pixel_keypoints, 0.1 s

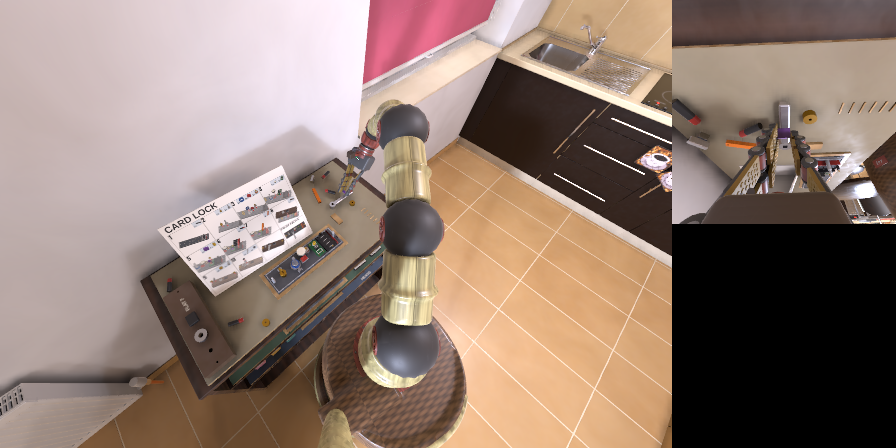R 41 -147 1082, -40 76 52, 67 63 -40, 19. Base. Camera 901, 0 -53 -84

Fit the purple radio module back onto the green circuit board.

R525412518507445499512451504 B500500500
